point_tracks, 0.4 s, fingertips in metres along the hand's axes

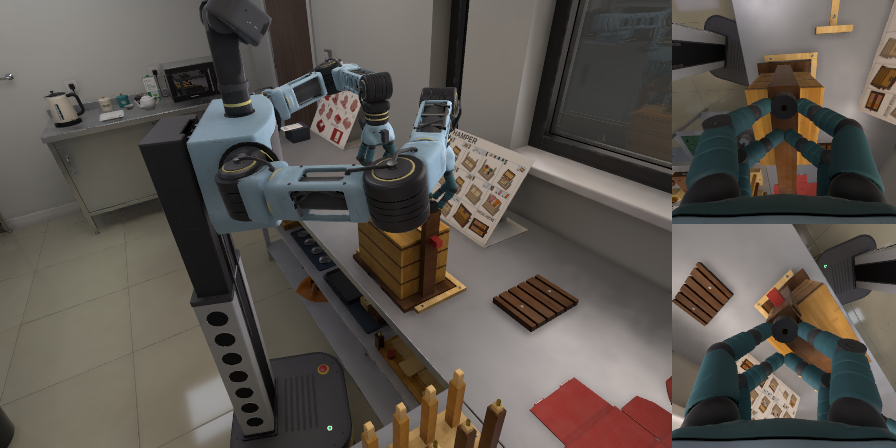R 227 -59 885, 9 84 54, -97 -5 23, 21, tips 18 -18 131, 19 20 131, -19 7 127, -19 -7 127. L 118 -152 1046, 9 84 54, 91 -29 30, 21, tips 19 19 131, 19 -19 130, -19 -7 127, -19 7 127. Base. Camera 753, -9 -84 -54
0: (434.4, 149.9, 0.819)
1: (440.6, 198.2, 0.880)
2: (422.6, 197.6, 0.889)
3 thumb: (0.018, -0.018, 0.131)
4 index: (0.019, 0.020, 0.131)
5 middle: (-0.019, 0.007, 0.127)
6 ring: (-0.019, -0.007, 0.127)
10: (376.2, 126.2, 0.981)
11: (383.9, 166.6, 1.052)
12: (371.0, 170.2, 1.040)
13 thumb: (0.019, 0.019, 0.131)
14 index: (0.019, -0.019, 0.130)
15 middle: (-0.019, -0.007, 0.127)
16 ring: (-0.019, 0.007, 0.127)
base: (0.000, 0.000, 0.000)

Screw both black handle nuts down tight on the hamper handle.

0: (442.4, 151.8, 0.806)
1: (441.4, 203.2, 0.860)
2: (436.7, 197.8, 0.882)
3 thumb: (0.018, -0.014, 0.130)
4 index: (0.019, 0.013, 0.129)
5 middle: (-0.019, 0.013, 0.129)
6 ring: (-0.019, -0.013, 0.129)
10: (368.3, 126.3, 0.984)
11: (373.8, 169.4, 1.041)
12: (366.3, 167.2, 1.057)
13 thumb: (0.019, 0.012, 0.129)
14 index: (0.019, -0.009, 0.128)
15 middle: (-0.019, -0.009, 0.128)
16 ring: (-0.019, 0.009, 0.128)
